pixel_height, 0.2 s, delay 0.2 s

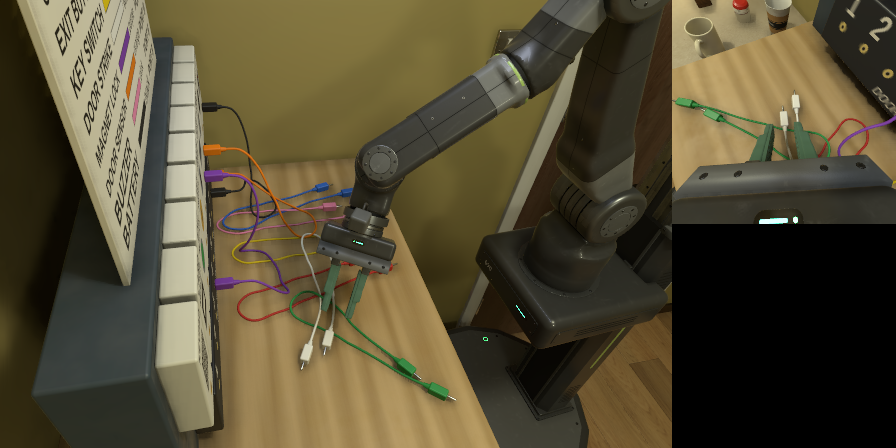R 43 587 445, -24 79 -57, -96 -12 23, 28. Camera 643, 5 68 73, 100 -7 0

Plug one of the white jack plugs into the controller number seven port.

R333314043496497493500
